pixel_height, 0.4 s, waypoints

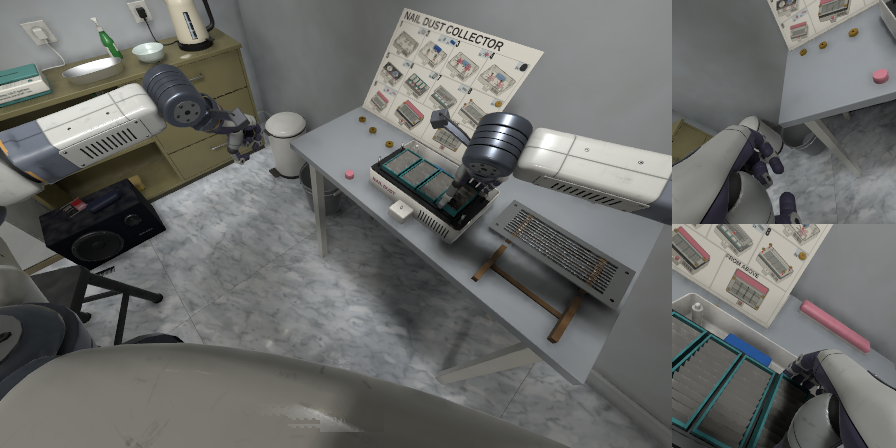R 275 431 402, -11 99 8, 75 3 66, 96, tips 15 -13 123, 21 98 125, 4 99 125, -12 99 121, -28 91 108. L -207 416 503, 0 100 0, -37 0 -93, 11, tips 17 -29 106, 18 -66 108, 7 -43 74, -10 -40 66, -21 -40 59. Base. Head 14 54. Camera 520, 0 81 58, 100 0 0

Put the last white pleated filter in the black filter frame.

R458191086500500500485t500515504i500492501m500494500r500500501l500500500 L250155104500500500501t500501500i500500500m500500500r500500500l500500499 B500500500 E500500
